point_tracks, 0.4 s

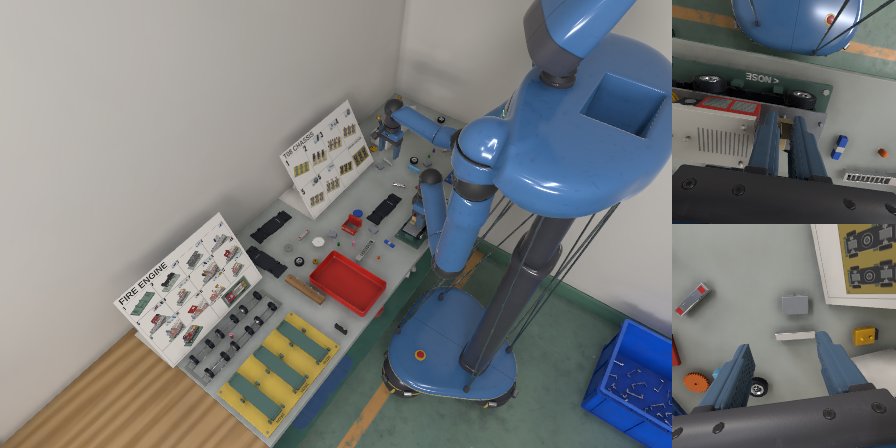R 225 -307 1983, 0 63 78, -72 -54 44, 65. L 320 -11 1744, 0 63 78, -61 62 -49, 15. Base. Camera 1444, 0 -62 -78
0: (390.5, 128.6, 1.890)
1: (395.7, 155.5, 1.965)
2: (380.2, 146.1, 2.002)
10: (425.1, 198.8, 1.651)
11: (417.9, 223.0, 1.735)
12: (422.8, 217.3, 1.753)
base: (0.000, 0.000, 0.000)

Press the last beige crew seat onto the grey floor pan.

0: (389.1, 130.3, 1.916)
1: (393.5, 157.2, 1.989)
2: (379.7, 146.8, 2.030)
10: (425.1, 198.7, 1.650)
11: (419.0, 221.8, 1.739)
12: (421.8, 218.5, 1.749)
